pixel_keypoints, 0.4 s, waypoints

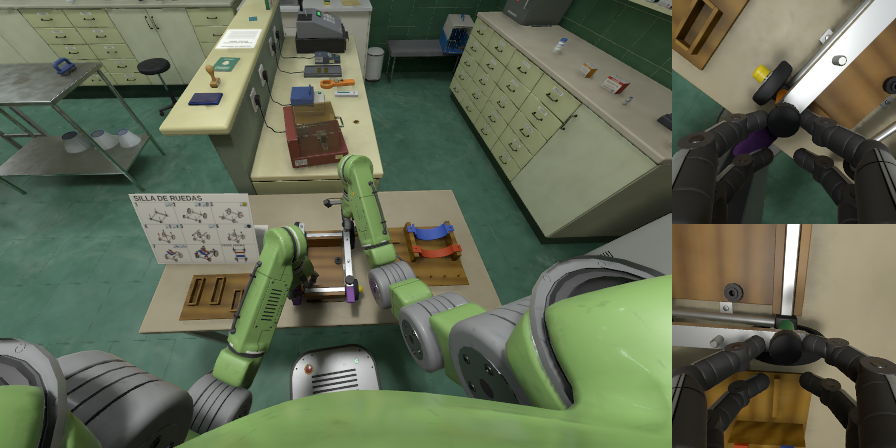R 51 -3 807, 0 56 83, -13 -82 55, 30, tips 19 -23 146, 18 24 147, -18 21 146, -18 -21 146. L -107 185 680, 0 55 83, 74 -56 37, 23, tips 19 19 148, 18 -20 148, -18 -17 147, -18 17 147. Base. Head -8 56. Camera 817, 0 -56 -83

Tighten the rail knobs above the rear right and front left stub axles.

R515463504517505502510486505t500498501i500501500m500503501r500497501 L456568496467588489458593504t500466479i500547468m500541473r500458473 B500500500 E500500
